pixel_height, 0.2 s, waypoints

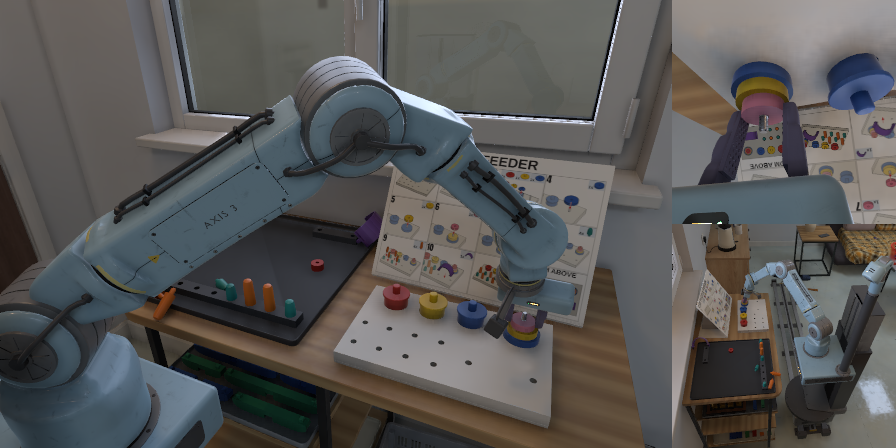R 283 464 586, 14 95 29, -90 0 43, 35. Base. Camera 532, -1 44 90, 100 3 0

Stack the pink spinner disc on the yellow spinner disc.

R512313067500500500491 B500500500
